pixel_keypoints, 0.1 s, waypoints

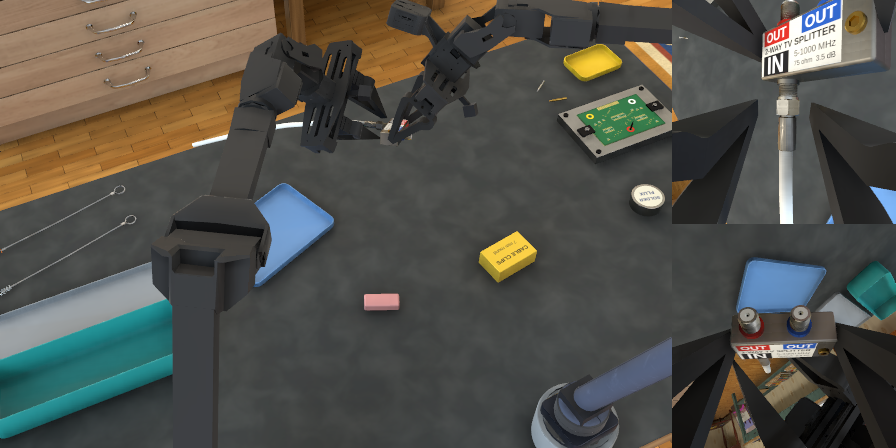R 85 -132 1131, -60 59 54, -30 46 -84, 54. L 53 -137 1164, 63 33 70, -26 94 -21, 30. Camera 1007, -4 -63 -77

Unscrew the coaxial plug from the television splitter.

R624267507568352498558373503 L482303498535378500543327497
